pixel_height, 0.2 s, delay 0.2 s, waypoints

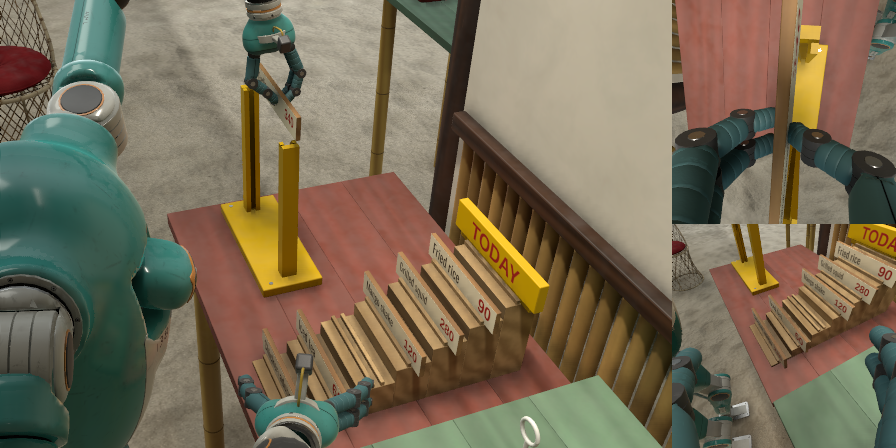R -3 744 678, 7 46 88, 100 0 -8, 126, tips 0 -75 146, 12 74 147, -12 74 147. L -70 662 1283, 16 98 -6, -91 12 -39, 2, tips 0 9 142, 12 -10 145, -12 -10 145. Base. Camera 1022, 3 59 81, 100 -5 0

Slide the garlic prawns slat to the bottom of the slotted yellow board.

R305388278500500500500 L268095348500500500498t500471480i500527485m500528484 B500500500
